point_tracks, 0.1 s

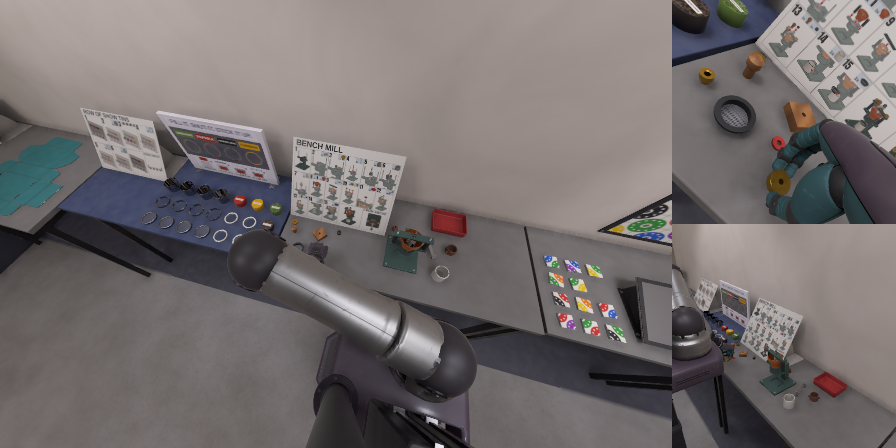R -88 147 945, 0 52 86, 5 -85 52, 21, tips 15 28 124, 23 64 125, 6 65 125, -10 41 58, -21 41 53. Base. Camera 1715, 0 -52 -85
0: (311.6, 245.6, 0.842)
1: (313.6, 262.5, 0.934)
2: (314.5, 253.4, 0.955)
3: (0.015, 0.028, 0.124)
4: (0.023, 0.064, 0.125)
5: (0.006, 0.065, 0.125)
6: (-0.010, 0.041, 0.058)
7: (-0.021, 0.041, 0.053)
base: (0.000, 0.000, 0.000)

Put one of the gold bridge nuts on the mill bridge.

0: (317.4, 239.3, 0.799)
1: (319.1, 256.0, 0.895)
2: (319.5, 249.9, 0.909)
3: (0.015, 0.035, 0.122)
4: (0.023, 0.060, 0.124)
5: (0.006, 0.060, 0.123)
6: (-0.010, 0.042, 0.057)
7: (-0.021, 0.041, 0.052)
